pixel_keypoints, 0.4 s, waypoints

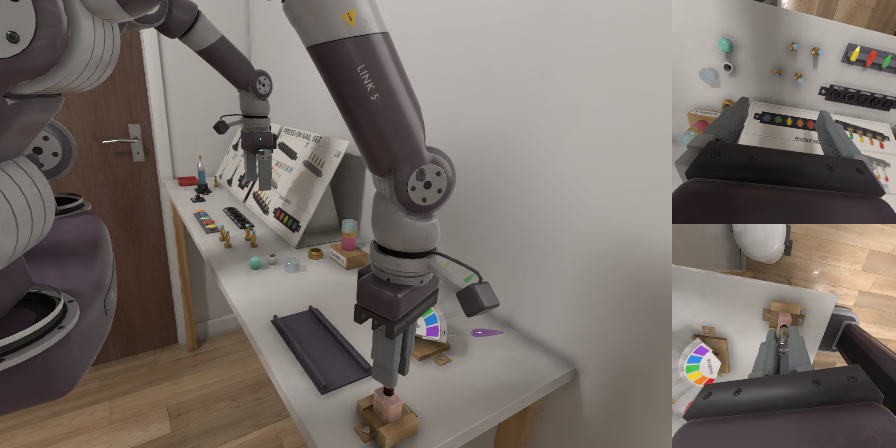R 64 165 432, -4 94 33, -64 23 -73, 17. L -194 -107 927, -4 94 33, -50 -30 81, 94. Base. Camera 1231, 4 -94 -33

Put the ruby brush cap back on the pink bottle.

R563585507560712503546733511 L420360500414427500429442500 B500500500
